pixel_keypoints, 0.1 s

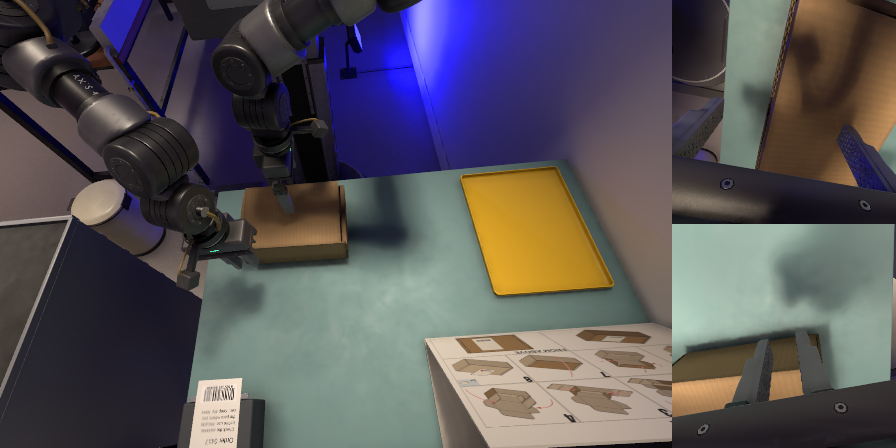R -177 74 639, 22 48 85, -98 13 18, 24. L -99 -84 699, 9 50 86, 4 86 -50, 110. Base. Camera 1522, -9 -49 -87

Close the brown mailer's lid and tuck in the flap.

R351514452402569435383567449 L441369537453463535455394531 B500500500
